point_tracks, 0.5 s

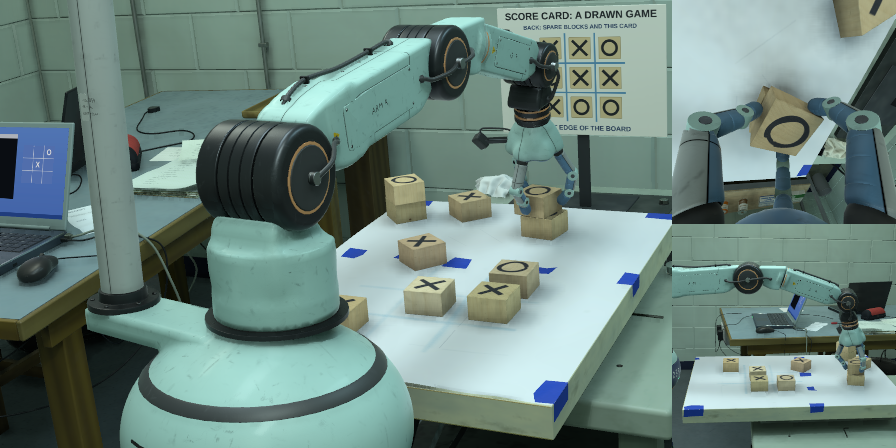R 348 -46 1939, 14 85 50, 64 -47 61, 61, tips 0 -35 146, 35 18 146, -36 19 146. Base. Camera 657, -10 -95 -31
0: (532.6, 134.7, 1.878)
1: (523.5, 207.3, 1.914)
2: (548.5, 186.1, 1.963)
3: (0.000, -0.035, 0.146)
4: (0.035, 0.018, 0.146)
5: (-0.036, 0.019, 0.146)
base: (0.000, 0.000, 0.000)

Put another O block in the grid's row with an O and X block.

0: (529.2, 121.8, 1.833)
1: (522.8, 195.0, 1.870)
2: (537.6, 176.9, 1.918)
3: (0.000, -0.030, 0.144)
4: (0.022, 0.013, 0.143)
5: (-0.022, 0.013, 0.143)
